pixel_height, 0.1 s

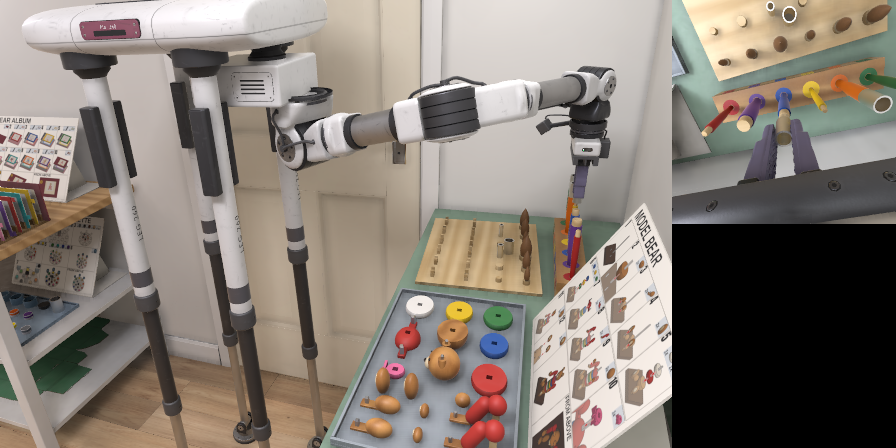R 496 419 1041, 0 100 1, 34 -1 94, 17. Base. Camera 615, -3 41 91, 100 6 0

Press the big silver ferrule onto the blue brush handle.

R577192190500500500483 B500500500
